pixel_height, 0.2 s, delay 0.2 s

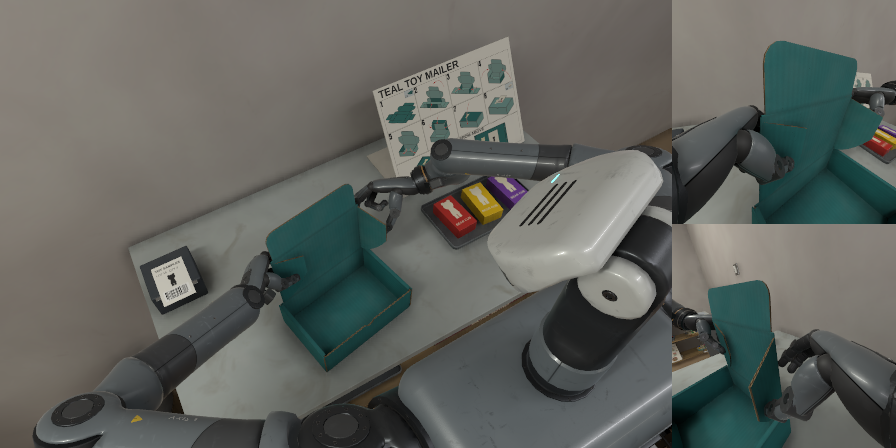R 12 907 701, -47 69 -54, -84 -17 51, 54, tips 17 8 124, 26 77 125, 6 79 125, -13 40 67. L -153 914 578, 65 69 33, 32 14 -94, 4, tips 17 -37 122, 25 -61 124, 6 -54 123, -14 -43 56. Base. Camera 1074, -5 79 61, 100 7 0

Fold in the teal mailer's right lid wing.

R362230166500500500490t500504500i500499500m500492500r500499500 L292274155499501500496t497480491i499513496m500509495r500500500 B500500500
